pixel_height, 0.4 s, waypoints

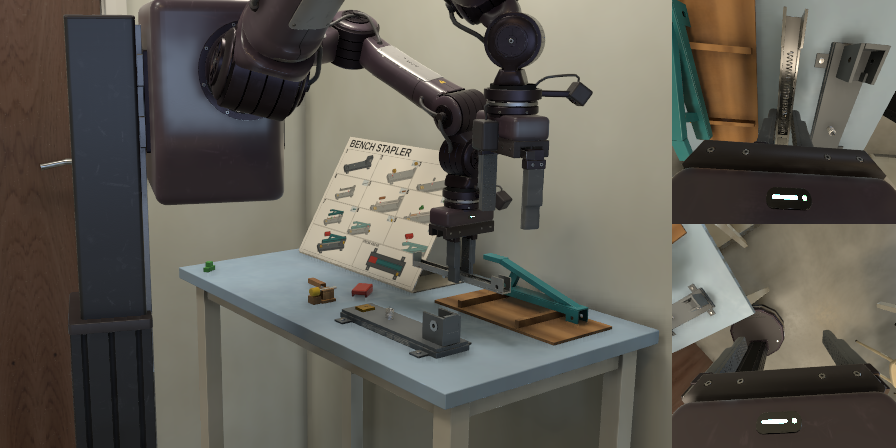R 215 215 1110, 0 100 0, 26 0 -96, 110. L 218 411 1528, 0 100 0, -82 0 -57, 20. Base. Camera 506, 0 21 98, 100 0 0

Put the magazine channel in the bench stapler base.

R507209290500500500500 L413270109500499500481 B500500500
